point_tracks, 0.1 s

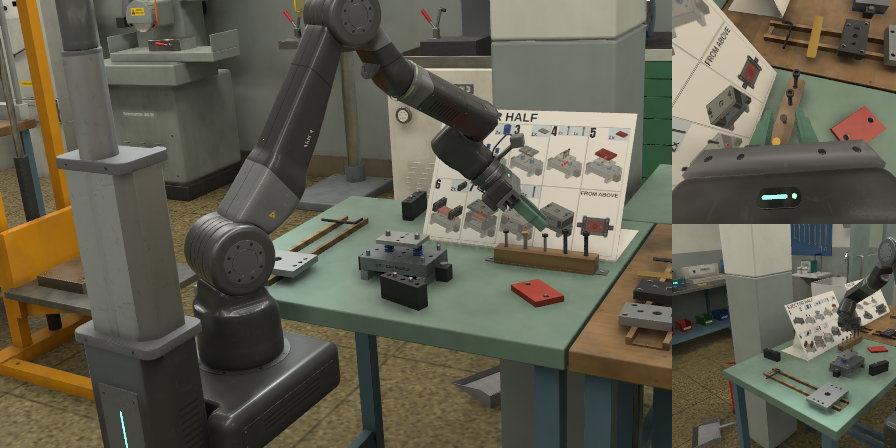R 396 -7 1684, 74 66 8, -19 32 -93, 31. Base. Camera 652, -8 -95 -31
0: (493.7, 178.4, 1.674)
1: (538.4, 215.5, 1.707)
2: (539.1, 223.9, 1.660)
base: (0.000, 0.000, 0.000)

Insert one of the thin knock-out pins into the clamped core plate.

0: (497.5, 185.2, 1.678)
1: (542.0, 222.1, 1.711)
2: (542.8, 230.7, 1.664)
